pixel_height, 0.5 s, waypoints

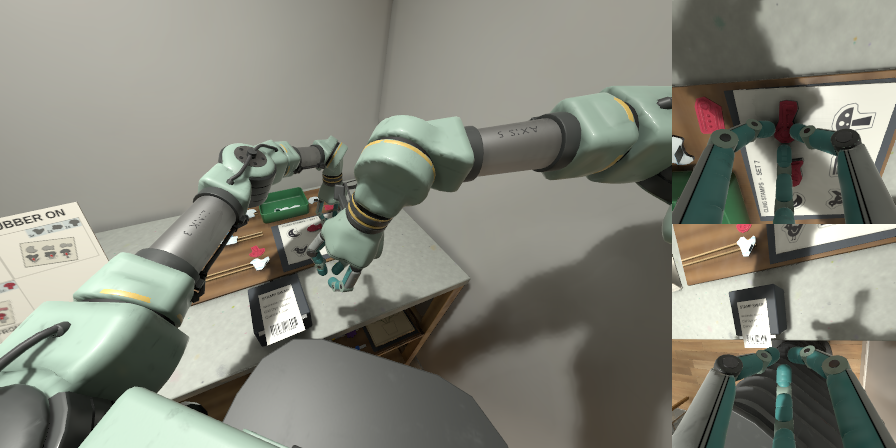R -8 338 240, -32 95 8, 92 33 -23, 13, tips 0 -15 147, 12 7 147, -12 7 147. L -9 509 586, 1 100 0, 74 0 -67, 22, tips 0 16 144, 18 -10 146, -18 -10 146. Base. Camera 539, 0 67 74, 100 0 0

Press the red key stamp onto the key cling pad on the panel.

R331272201t500499500i501501500m500500500 L332218030500500501495t500501501i494504497m506503497 B500500500
